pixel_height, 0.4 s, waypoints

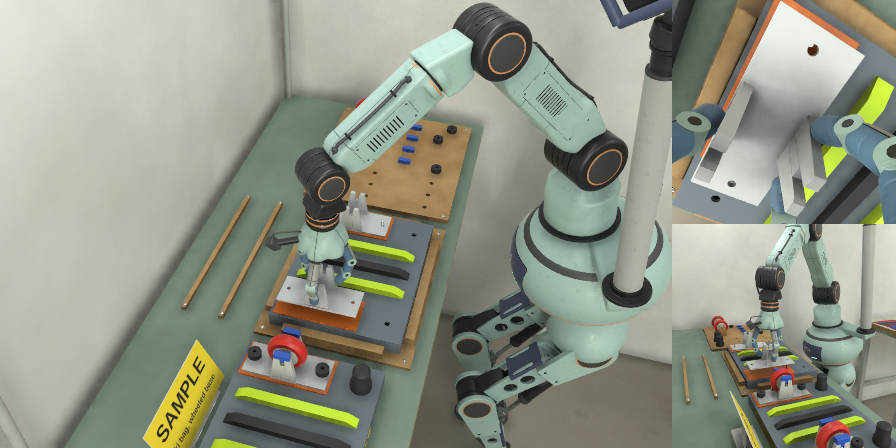R -17 981 906, 0 100 0, 28 0 96, 58, tips 0 -50 146, 26 14 149, -27 15 149. Base. Camera 1074, 1 68 73, 100 -1 0

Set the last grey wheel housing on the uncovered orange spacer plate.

R321280088500500500485t500504500i493497498m507497498 B500500500
